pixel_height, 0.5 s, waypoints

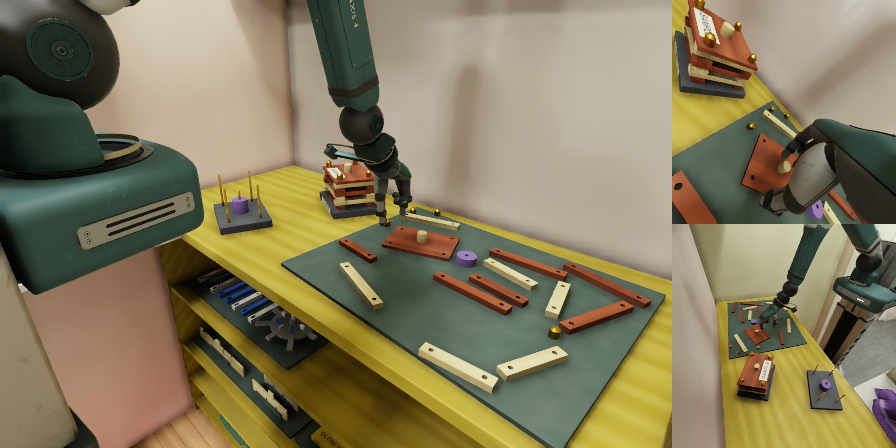R 117 336 769, 4 100 -5, 69 1 73, 35, tips 15 12 124, 15 80 126, 6 44 74. Base. Camera 424, 0 42 91, 100 1 0

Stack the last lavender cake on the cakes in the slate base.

R468241057502530501499t500500500i500500500m500500500 B500500500
